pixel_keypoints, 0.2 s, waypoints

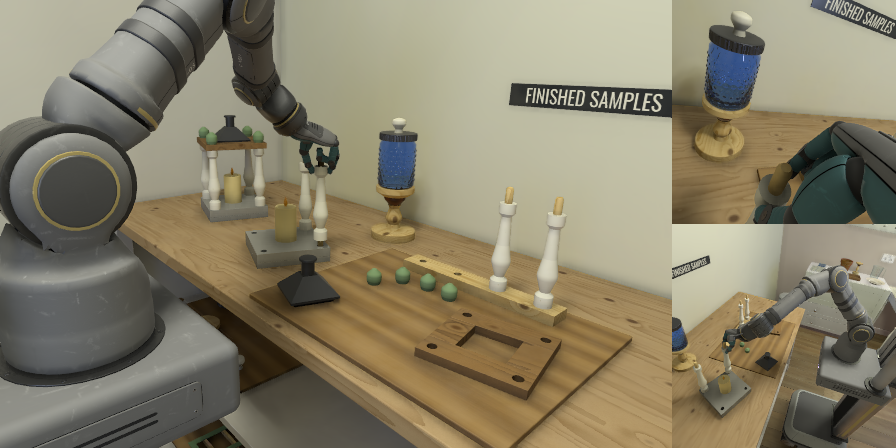R -29 -108 967, -1 73 68, 100 0 2, 12, tips 13 22 104, 12 56 105, 6 38 52. Base. Camera 1199, 2 -95 -30

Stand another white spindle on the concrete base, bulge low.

R483337501479418501489418501t501510497i502490497m500500501 B500500500
